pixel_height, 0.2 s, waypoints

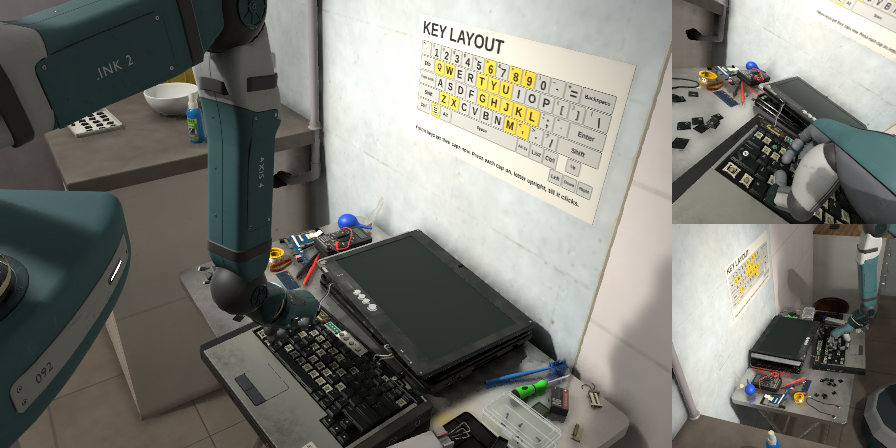R -79 644 710, -15 97 19, 79 0 61, 5, tips 18 32 106, 18 61 108, 7 44 70. Base. Camera 695, 0 51 86, 100 0 0

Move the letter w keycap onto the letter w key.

R303329036504504500498t500501499i500498499m500500500 B500500500
